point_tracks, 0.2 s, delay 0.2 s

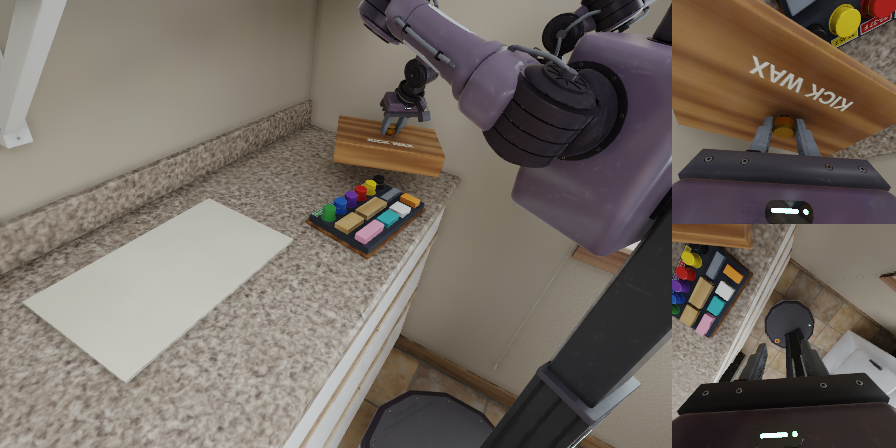R 396 -186 828, -13 80 58, 98 3 17, 48. L 156 -272 1100, -25 47 85, -94 8 -32, 31. Base. Camera 577, 13 -80 -59
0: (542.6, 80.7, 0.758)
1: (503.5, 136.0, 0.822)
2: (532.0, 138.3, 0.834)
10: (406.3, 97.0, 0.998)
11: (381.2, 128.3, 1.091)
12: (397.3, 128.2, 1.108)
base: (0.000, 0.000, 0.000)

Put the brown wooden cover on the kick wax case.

0: (542.8, 80.8, 0.758)
1: (503.7, 136.1, 0.822)
2: (532.2, 138.4, 0.834)
10: (409.6, 103.8, 0.955)
11: (384.5, 136.8, 1.045)
12: (389.9, 135.8, 1.055)
